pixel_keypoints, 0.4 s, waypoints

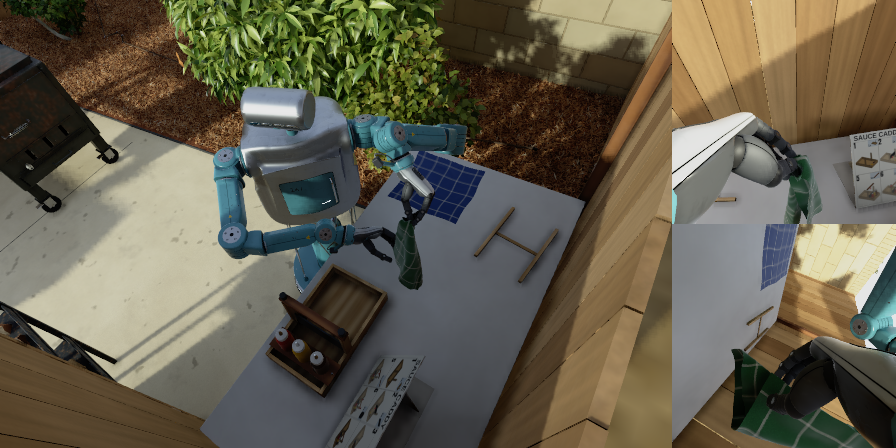R 176 95 1248, 71 69 -14, 69 -64 33, 22, tips 15 29 124, 24 65 125, 7 65 125. L 205 -15 1072, -14 91 39, -92 -27 29, 0, tips 19 -44 121, 23 -56 126, 5 -37 120. Base. Camera 1330, -15 -57 -81

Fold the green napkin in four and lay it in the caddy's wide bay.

R526508496550552497556542495t500500500i500500500m500500500 L585426500571489500579492500t501479489i495523489m500501500
